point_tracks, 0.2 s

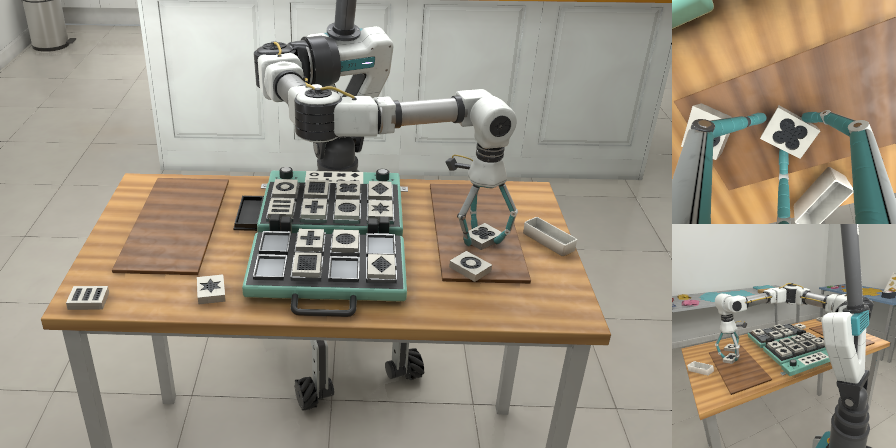R 332 27 1745, 0 85 53, 78 -33 53, 63, tips 0 -38 199, 33 19 200, -33 19 199. Base. Camera 976, 0 -85 -53
0: (484.5, 189.2, 1.681)
1: (466.7, 240.8, 1.723)
2: (491.3, 228.6, 1.767)
3: (0.000, -0.038, 0.199)
4: (0.033, 0.019, 0.200)
5: (-0.033, 0.019, 0.199)
base: (0.000, 0.000, 0.000)

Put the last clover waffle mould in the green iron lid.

0: (484.5, 189.1, 1.681)
1: (470.1, 239.1, 1.729)
2: (488.0, 230.2, 1.761)
3: (0.000, -0.022, 0.196)
4: (0.010, 0.008, 0.194)
5: (-0.011, 0.008, 0.194)
